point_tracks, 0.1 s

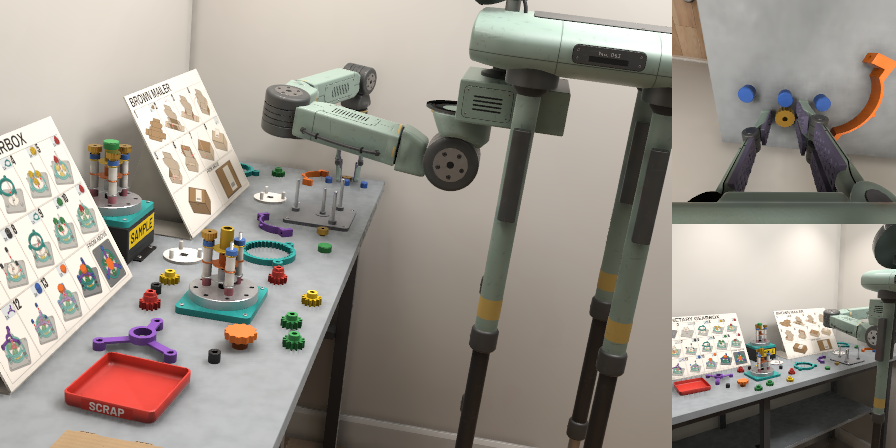R 30 -129 2245, -10 91 39, -99 -11 0, 31. Base. Camera 600, 10 -94 -31
0: (351.9, 127.2, 2.198)
1: (356.8, 173.5, 2.245)
2: (337.0, 171.3, 2.245)
base: (0.000, 0.000, 0.000)

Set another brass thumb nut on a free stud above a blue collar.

0: (352.0, 127.9, 2.199)
1: (354.1, 173.8, 2.246)
2: (339.4, 172.2, 2.246)
